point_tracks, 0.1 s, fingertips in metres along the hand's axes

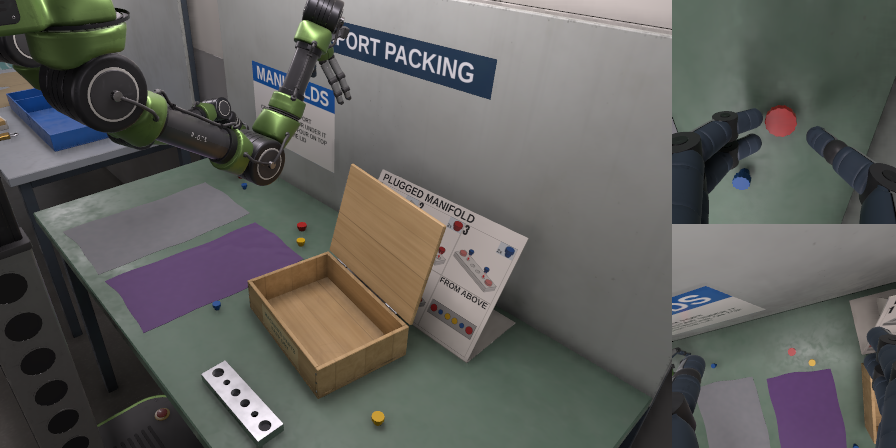R -21 -356 1331, 20 62 76, 54 58 -61, 126, tips 0 -75 146, 12 74 147, -12 74 147. L -337 -207 1854, -1 85 53, 75 -35 56, 35, tips 0 27 145, 12 -25 147, -12 -25 147. Base. Camera 871, 1 -84 -54
0: (316.1, 41.4, 1.240)
1: (312.2, 71.5, 1.376)
2: (342.5, 95.4, 1.286)
3 thumb: (0.000, -0.075, 0.146)
4 index: (0.012, 0.074, 0.147)
5 middle: (-0.012, 0.074, 0.147)
10: (236.6, 132.8, 1.790)
11: (246.4, 162.4, 1.870)
12: (233.1, 166.9, 1.838)
13 thumb: (0.000, 0.027, 0.145)
14 index: (0.012, -0.025, 0.147)
15 middle: (-0.012, -0.025, 0.147)
base: (0.000, 0.000, 0.000)

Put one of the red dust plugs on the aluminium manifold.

0: (316.2, 41.5, 1.240)
1: (312.3, 71.5, 1.376)
2: (342.6, 95.5, 1.286)
10: (236.9, 138.5, 1.800)
11: (246.7, 167.6, 1.880)
12: (233.4, 172.2, 1.849)
13 thumb: (0.000, 0.027, 0.146)
14 index: (0.012, -0.026, 0.147)
15 middle: (-0.012, -0.026, 0.147)
